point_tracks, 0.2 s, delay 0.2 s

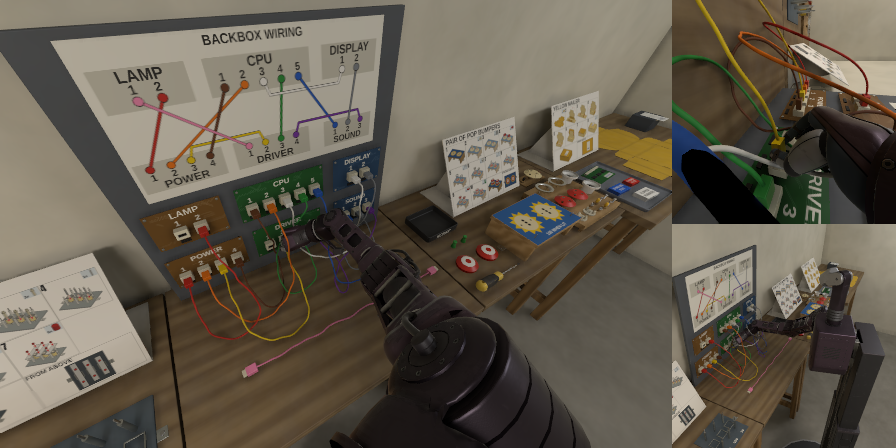R -146 61 833, -43 10 90, -83 35 -43, 2, tips 18 34 102, 12 58 106, 6 38 53, -9 36 47, -18 35 43. Base. Head -47 43. Camera 1578, 0 -73 -68
0: (299.3, 241.5, 0.725)
1: (290.4, 241.7, 0.838)
2: (284.0, 244.4, 0.828)
3: (0.018, 0.034, 0.102)
4: (0.012, 0.058, 0.106)
5: (0.006, 0.038, 0.053)
6: (-0.009, 0.036, 0.047)
7: (-0.018, 0.035, 0.043)
base: (0.000, 0.000, 0.000)
head: (-0.828, 0.752)

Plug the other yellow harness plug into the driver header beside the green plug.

0: (295.0, 231.8, 0.726)
1: (289.0, 239.2, 0.838)
2: (283.1, 241.7, 0.830)
3: (0.017, 0.064, 0.083)
4: (0.021, 0.014, 0.081)
head: (-0.830, 0.752)
